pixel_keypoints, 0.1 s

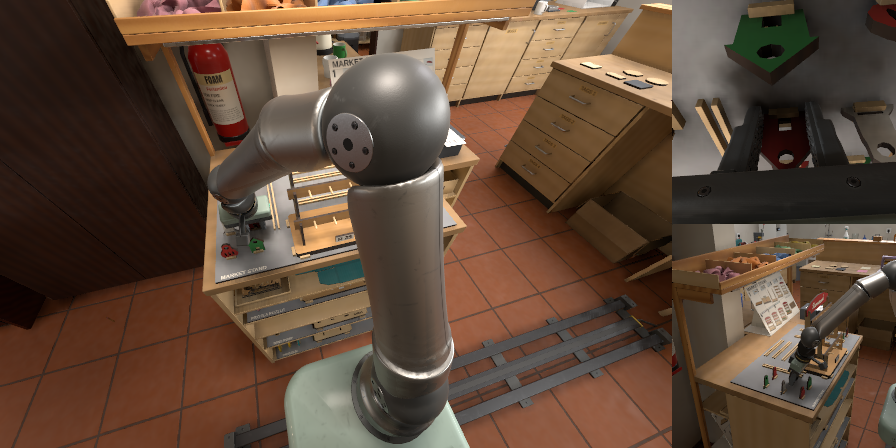R -222 7 680, -9 37 92, -96 21 -18, 33. Base. Camera 551, 0 -64 -76

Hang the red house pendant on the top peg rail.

R407469486421497484414500493 B500500500
